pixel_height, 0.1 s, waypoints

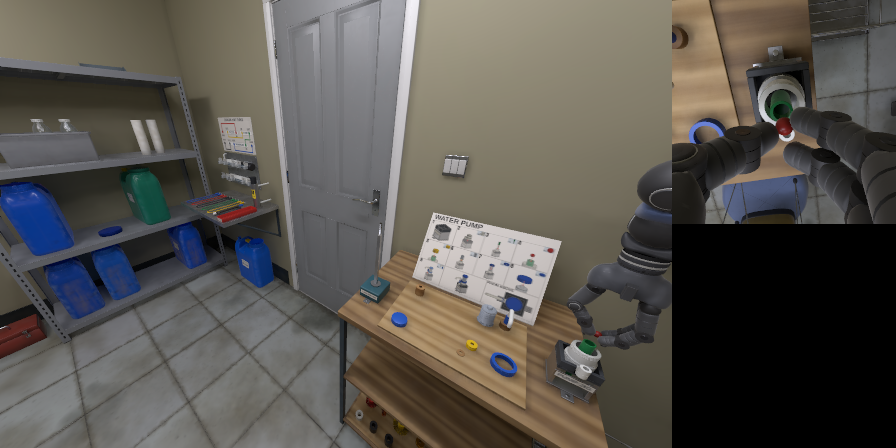R 606 447 363, 2 100 -3, 64 -4 -76, 6, tips 0 -16 176, 15 14 178, -15 11 177. Base. Camera 641, 0 42 91, 100 1 0

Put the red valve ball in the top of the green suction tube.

R597331191501500500497t500502499i500497500m500500500 B500500500
